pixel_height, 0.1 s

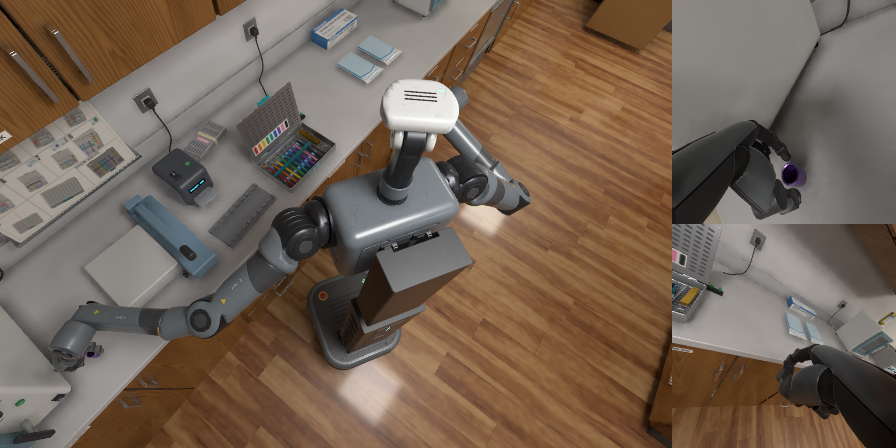R 350 947 900, 0 100 0, -35 0 93, 0, tips 35 77 94, 29 110 121, 6 40 64, -13 37 60. L -688 1088 88, 13 99 2, 94 -13 33, 23, tips 17 -19 123, 26 -73 125, 6 -44 75, -13 -40 67. Base. Camera 1121, 4 90 44, 100 -4 0

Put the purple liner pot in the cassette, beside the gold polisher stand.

R416122174t500500501i500500500m500500500r500500500 L089353028500500500499t500499500i500499500m500500501r500500500 B500500500
